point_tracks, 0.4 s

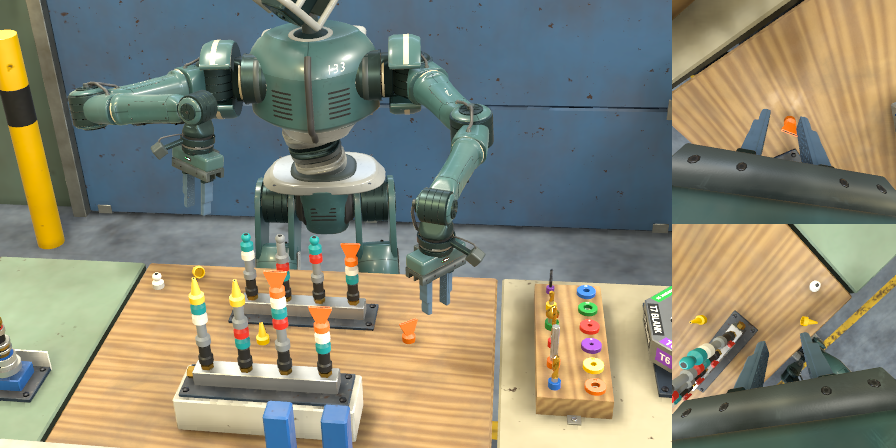R -285 -40 2006, -6 91 41, -72 -33 61, 42. L 189 148 1839, 5 86 51, -78 35 -52, 36. Base. Camera 1179, -6 -86 -51
0: (196.7, 148.9, 1.957)
1: (206.3, 208.5, 1.987)
2: (187.1, 199.0, 2.025)
10: (435.1, 247.5, 1.778)
11: (424.2, 307.3, 1.824)
12: (445.6, 295.7, 1.853)
base: (0.000, 0.000, 0.000)

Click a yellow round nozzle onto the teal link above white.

0: (187.4, 156.6, 1.974)
1: (197.9, 216.2, 1.997)
2: (173.2, 210.2, 2.023)
10: (435.4, 247.4, 1.778)
11: (424.4, 307.1, 1.824)
12: (445.7, 295.6, 1.853)
